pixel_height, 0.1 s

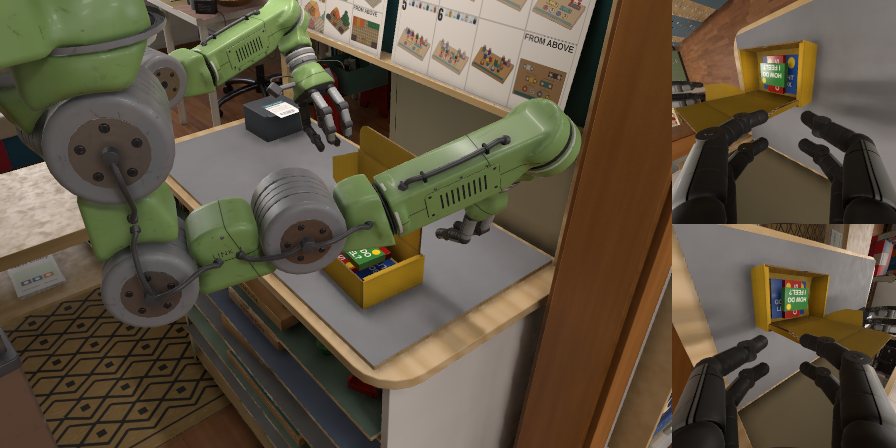R 157 523 792, -32 78 54, -44 -63 65, 35, tips 18 -25 146, 18 26 146, -18 26 146, -18 -26 147. L -18 523 1066, 36 78 -52, -40 63 67, 35, tips 19 26 146, 18 -26 146, -18 -26 147, -18 26 146. Base. Camera 718, -1 56 83, 100 2 0

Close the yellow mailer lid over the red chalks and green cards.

R447215193505500503501t500500500i500500500m500500500r500500500 L333137193494500498501t500501500i500501500m500500500r500501500 B500500500
